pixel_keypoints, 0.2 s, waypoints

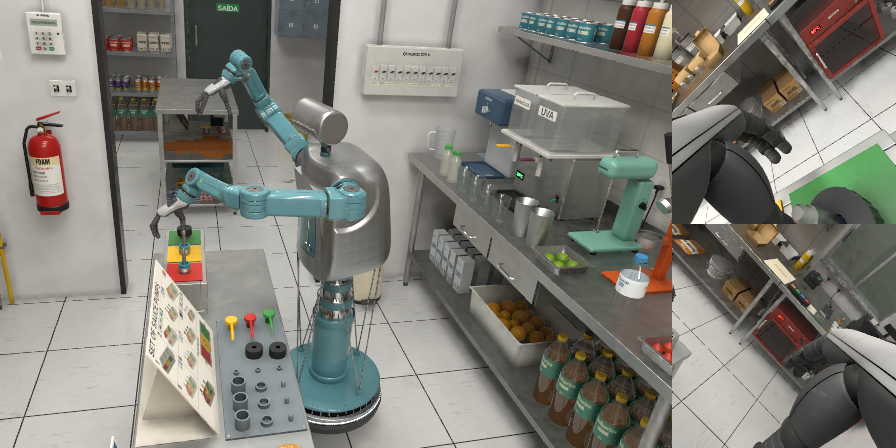R -471 -433 2148, -7 90 42, -94 8 -34, 96, tips 15 -12 123, 21 106 124, 4 106 125. L -585 30 1944, -7 90 43, 92 -11 39, 68, tips 7 -4 123, 24 -88 126, 6 -87 125. Base. Camera 1039, 8 -90 -42

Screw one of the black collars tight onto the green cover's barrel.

R378286500 L329462505343507504320511505t507494501i500500500m500500500 B500500500
